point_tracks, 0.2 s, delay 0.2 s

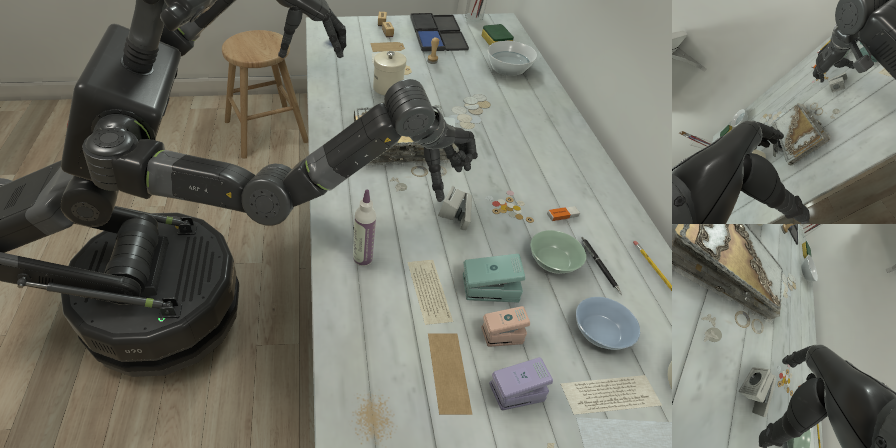R 226 -87 1002, 33 83 45, 52 -56 64, 96, tips 15 -12 123, 23 102 125, 6 106 125, -10 40 66, -21 39 60. L -51 -354 1051, -1 69 72, -100 3 -4, 96, tips 15 12 123, 21 -106 124, 4 -106 125, -13 -107 122, -28 -104 102. Camera 1503, 0 -69 -72
0: (436.1, 122.3, 0.948)
1: (439.1, 194.1, 0.965)
2: (461.5, 164.2, 1.040)
3: (0.015, -0.012, 0.123)
4: (0.023, 0.102, 0.125)
5: (0.006, 0.106, 0.125)
6: (-0.010, 0.040, 0.066)
7: (-0.021, 0.039, 0.060)
10: (308.6, -9.2, 0.965)
11: (282.0, 50.9, 1.049)
12: (338.6, 49.8, 1.054)
13: (0.015, 0.012, 0.123)
14: (0.021, -0.106, 0.124)
15: (0.004, -0.106, 0.125)
16: (-0.013, -0.107, 0.122)
17: (-0.028, -0.104, 0.102)

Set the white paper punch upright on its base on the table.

0: (443.4, 137.0, 0.958)
1: (445.1, 204.6, 0.993)
2: (462.2, 174.8, 1.057)
3: (0.015, 0.003, 0.125)
4: (0.023, 0.095, 0.126)
5: (0.006, 0.097, 0.125)
6: (-0.010, 0.040, 0.067)
7: (-0.021, 0.039, 0.061)
10: (308.4, -9.3, 0.965)
11: (281.9, 50.8, 1.049)
12: (338.5, 49.8, 1.054)
